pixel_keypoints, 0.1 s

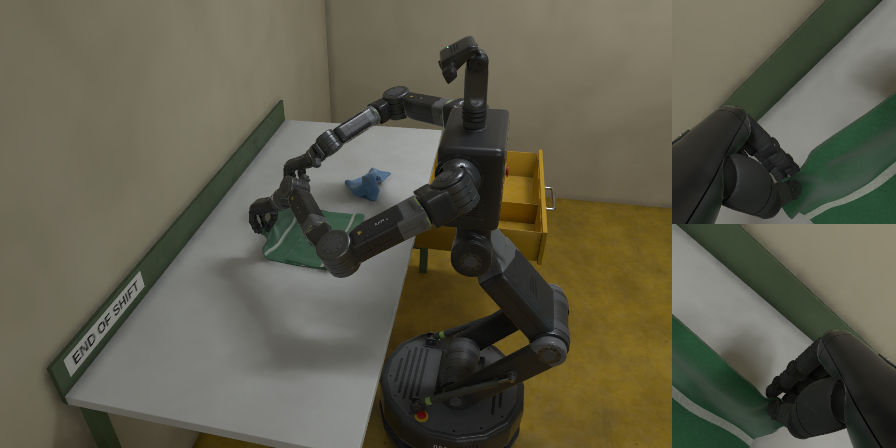R -152 -125 2030, -13 80 58, -98 -20 7, 0, tips 15 36 125, 24 49 125, 3 48 126, -13 47 122, -28 49 109. L -229 8 1840, -12 78 61, 89 36 -28, 2, tips 14 -32 125, 21 -48 125, 4 -50 126, -13 -47 122, -28 -49 110. Base. Camera 1932, -5 -83 -56

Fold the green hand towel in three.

R473397488471442489465441489t502522492i496488495m502492496r500500500l500501500 L442453487441499489438496487t503475491i499513495m500508496r500500500l500500500 B500500500
